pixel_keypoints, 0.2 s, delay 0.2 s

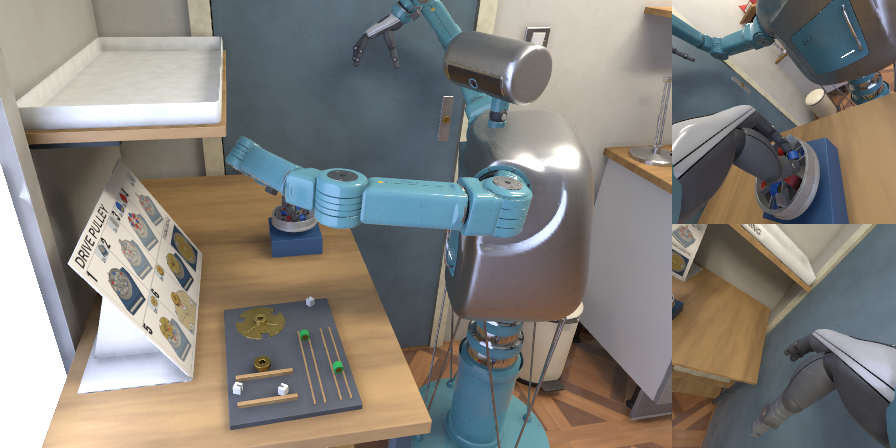R 117 -464 1488, -2 88 48, -98 -12 18, 96, tips 15 -12 123, 21 106 124, 4 106 125. L -88 -27 1265, 10 81 57, -75 44 -50, 8, tips 15 -31 124, 15 -61 126, 7 -45 63. Base. Camera 694, 2 -88 -48

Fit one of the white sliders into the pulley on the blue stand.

R542194500 L461407487461477486473467489t500500500i499499500m500501505 B500500500
